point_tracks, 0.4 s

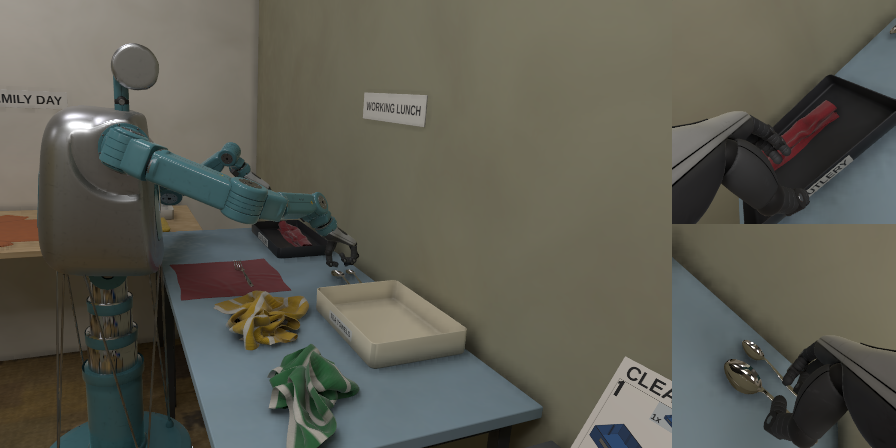R 16 132 1561, -5 97 24, 93 -4 37, 8, tips 17 30 107, 18 63 108, 6 43 74. L -277 -54 1885, -5 97 24, -92 5 -39, 46, tips 15 -16 124, 21 -78 126, 4 -77 125. Base. Camera 551, 5 -97 -24
0: (342.7, 228.3, 1.532)
1: (336.0, 267.4, 1.556)
2: (344.7, 266.7, 1.566)
3: (0.017, 0.030, 0.107)
4: (0.018, 0.063, 0.108)
5: (0.006, 0.043, 0.074)
10: (258.9, 175.0, 1.856)
11: (249.3, 208.3, 1.872)
12: (267.3, 207.6, 1.898)
13: (0.015, -0.016, 0.124)
14: (0.021, -0.078, 0.126)
15: (0.004, -0.077, 0.125)
base: (0.000, 0.000, 0.000)

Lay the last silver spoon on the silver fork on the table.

0: (346.5, 234.4, 1.533)
1: (339.9, 273.5, 1.557)
2: (348.6, 272.7, 1.567)
5: (0.006, 0.043, 0.075)
10: (258.9, 175.0, 1.856)
11: (249.3, 208.2, 1.872)
12: (267.2, 207.5, 1.898)
14: (0.021, -0.078, 0.125)
